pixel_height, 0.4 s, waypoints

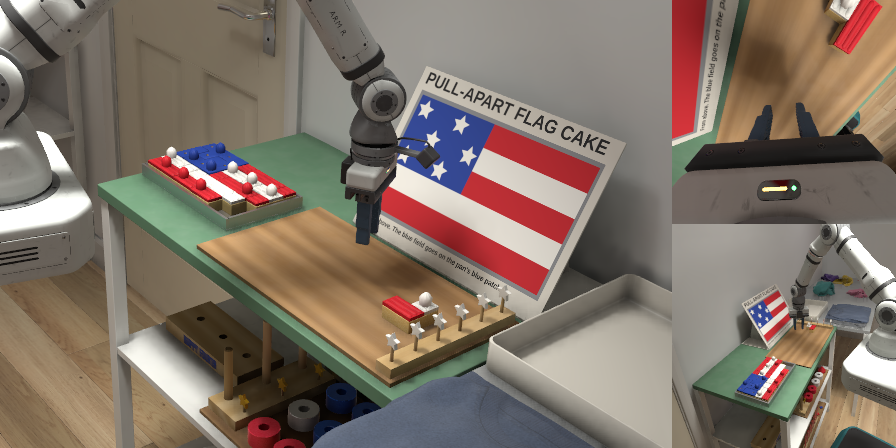R 83 712 1402, -1 100 0, -34 0 -94, 34. Base. Camera 803, 2 45 89, 100 -5 0

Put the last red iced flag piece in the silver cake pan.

R422273084500558499500 B500500500
